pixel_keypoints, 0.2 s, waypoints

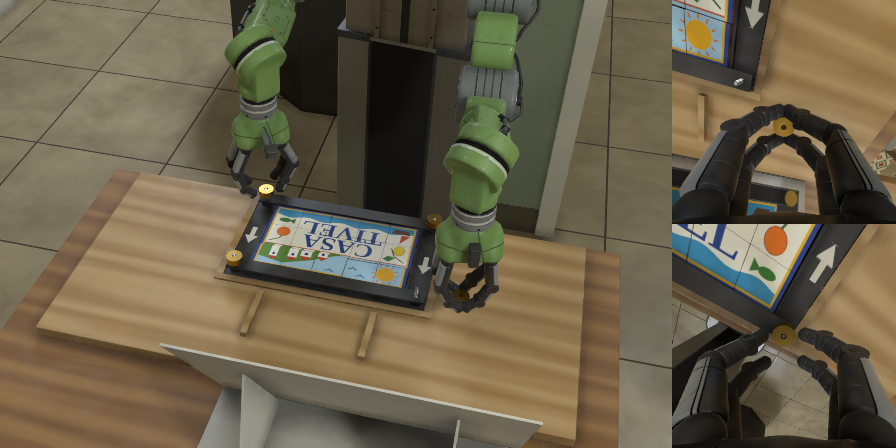R -126 -73 1508, -1 75 66, -95 20 -24, 32, tips 18 -24 147, 18 24 147, -18 24 146, -18 -24 147. L 184 105 1273, -1 75 66, 100 -1 2, 0, tips 18 5 147, 18 -6 147, -18 -5 146, -18 6 146. Base. Camera 1004, 1 -75 -66

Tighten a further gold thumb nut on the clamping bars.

R424351500441432499415440500t500500500i500500500m500500500r500500500 L615501508615588511601596504t500488494i500517491m500515492r500485493 B500500500
